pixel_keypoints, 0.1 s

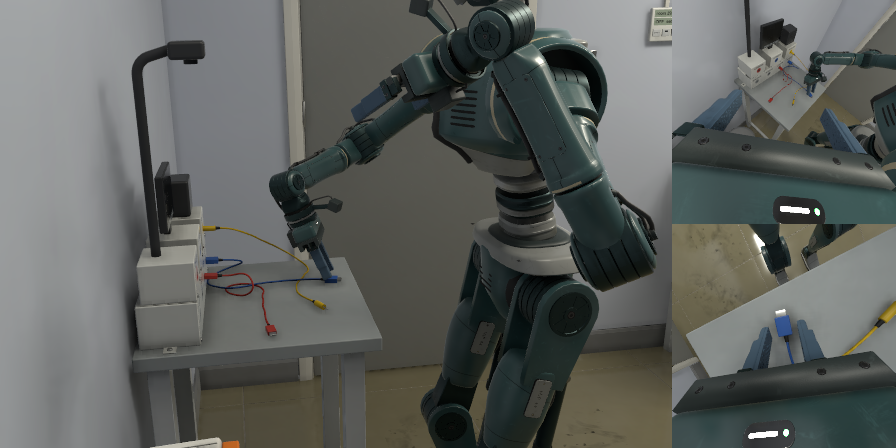R -20 102 1543, 41 88 24, -7 29 -95, 37. L 78 -166 978, -56 30 77, 74 -24 63, 110. Base. Camera 576, -2 -96 -29

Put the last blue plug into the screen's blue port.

R469500501492563501490576501 L612262500 B500500500
